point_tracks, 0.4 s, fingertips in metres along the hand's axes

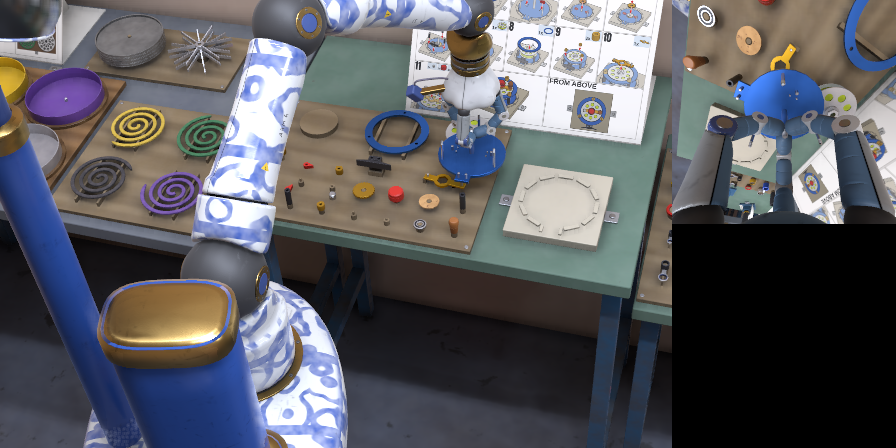R 222 -141 1826, 10 69 72, 35 -70 62, 3, tips 0 -8 132, 9 5 132, -8 5 132. Base. Camera 1317, -10 -69 -71
0: (469.6, 79.3, 1.740)
1: (468.8, 141.1, 1.819)
2: (472.7, 132.1, 1.833)
3 thumb: (0.000, -0.008, 0.132)
4 index: (0.009, 0.005, 0.132)
5 middle: (-0.008, 0.005, 0.132)
base: (0.000, 0.000, 0.000)

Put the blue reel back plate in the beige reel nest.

0: (527.0, 106.5, 1.711)
1: (524.5, 167.6, 1.791)
2: (527.5, 159.3, 1.803)
3 thumb: (0.000, 0.003, 0.123)
4 index: (-0.008, -0.004, 0.118)
5 middle: (0.008, -0.004, 0.118)
